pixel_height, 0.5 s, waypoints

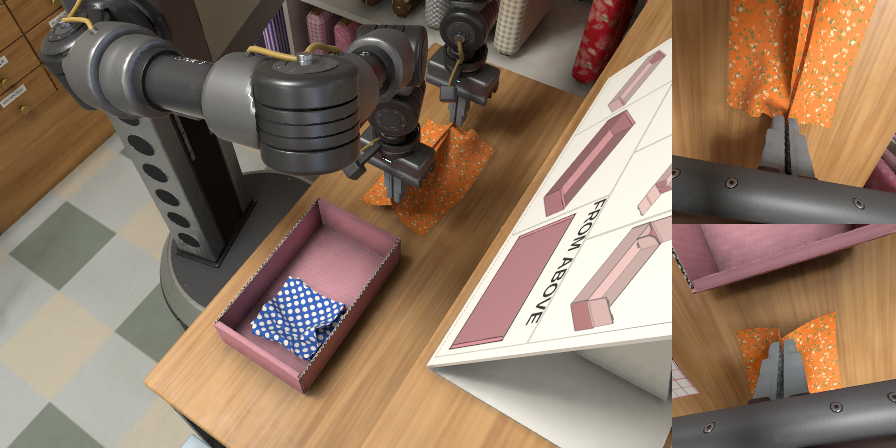R 35 824 615, 0 100 0, -80 0 60, 3. L 153 826 777, 1 100 0, -80 0 60, 2. Base. Camera 887, -6 83 56, 100 8 0

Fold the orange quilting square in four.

R402182096500499500497 L464105094500499500498 B500500500
